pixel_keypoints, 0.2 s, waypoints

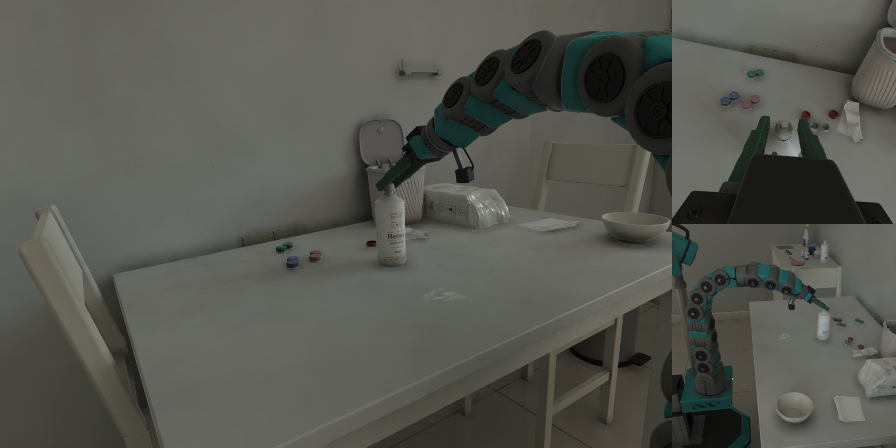R 109 -83 872, -49 46 74, 76 -20 62, 34. Camera 1055, -6 -97 -24

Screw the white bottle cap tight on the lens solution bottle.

R600383533547440493557434507
